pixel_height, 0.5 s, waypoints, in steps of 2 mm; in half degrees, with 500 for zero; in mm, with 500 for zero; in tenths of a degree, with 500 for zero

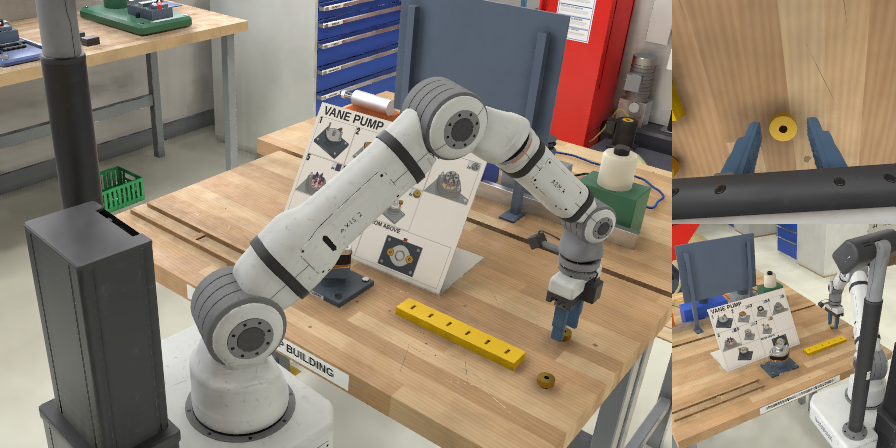R 445 800 1132, 0 100 0, 67 0 74, 46. Base. Camera 1675, 2 47 88, 100 -3 0

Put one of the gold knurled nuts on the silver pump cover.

R563328435500500500460 B500500500
